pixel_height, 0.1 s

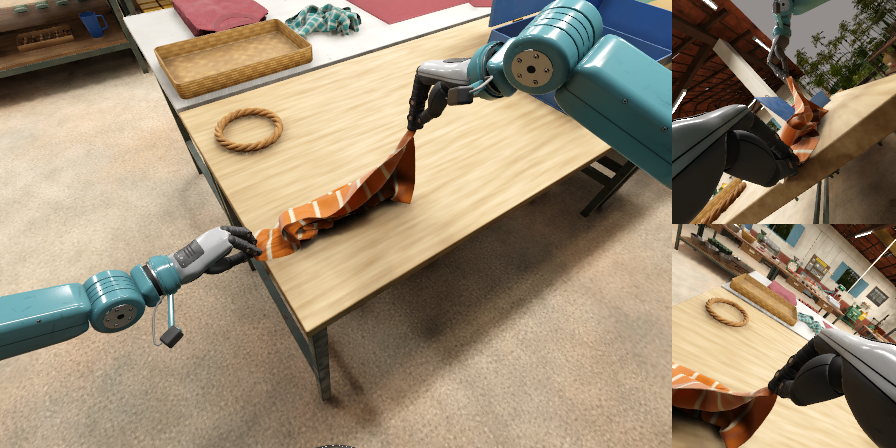R 132 324 461, -19 97 11, -34 -17 92, 0, tips 11 49 122, 22 46 124, 3 50 127. L -150 503 330, 53 71 47, -53 70 -47, 0, tips 14 -42 124, 21 -48 125, 4 -45 125. Base. Head 0 52. Camera 517, 0 79 61, 100 0 0

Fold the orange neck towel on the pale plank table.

R415123192500500500501t510534479i496475484m502483489 L253249013t507461476i496526484m502513491 B500500500
